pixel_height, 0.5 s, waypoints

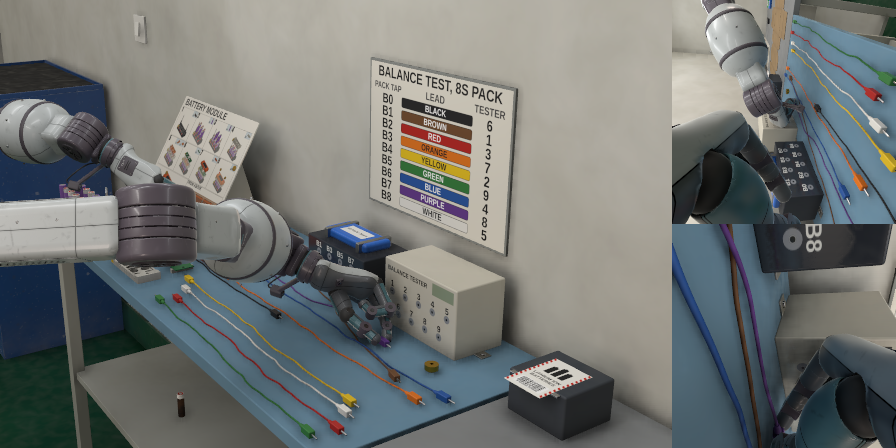R 79 747 1546, 43 60 -68, 88 -10 47, 0, tips 19 45 152, 24 71 155, 9 54 86. L -331 600 1879, 69 61 39, -55 9 83, 5, tips 21 -40 153, 24 -76 155, 8 -55 93. Base. Camera 763, 0 32 95, 100 0 0

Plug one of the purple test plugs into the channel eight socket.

R388313072500492501500t504510498i502489497m500500494 L182203164500500500499t500500500i500500500m500500501 B500500500
